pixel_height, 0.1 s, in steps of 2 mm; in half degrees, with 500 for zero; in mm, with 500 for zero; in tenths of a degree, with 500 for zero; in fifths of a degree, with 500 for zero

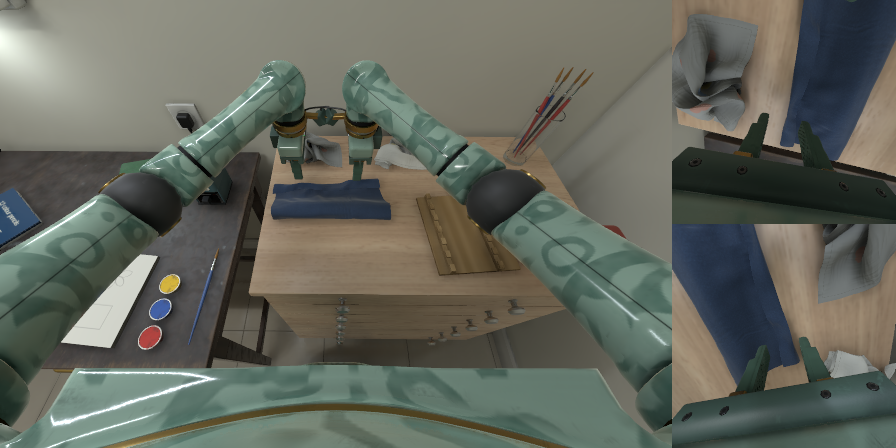R 51 450 443, 0 100 7, 0 -7 100, 41. L -91 449 447, 0 100 8, -1 8 -100, 40. Base. Head 0 58. Camera 1339, 0 85 53, 100 0 0

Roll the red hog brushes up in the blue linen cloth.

R356170444499500500506 L298169444499500500506 B500500500
